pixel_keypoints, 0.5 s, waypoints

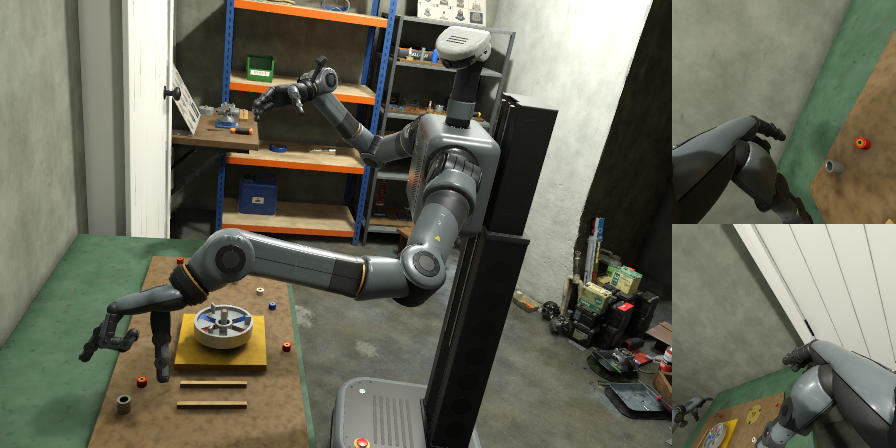R -154 -308 1461, -7 71 -71, -100 -9 1, 96, tips 17 -13 122, 29 106 124, 6 107 125, -18 107 121. L -312 205 796, -26 96 -12, 96 27 8, 71, tips 17 13 122, 29 -105 124, 6 -44 75, -13 -40 67. Camera 648, 13 -91 -38

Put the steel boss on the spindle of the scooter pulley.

R448293500 L315601510314728508262703518t500493501i499512502m500500500r500501500
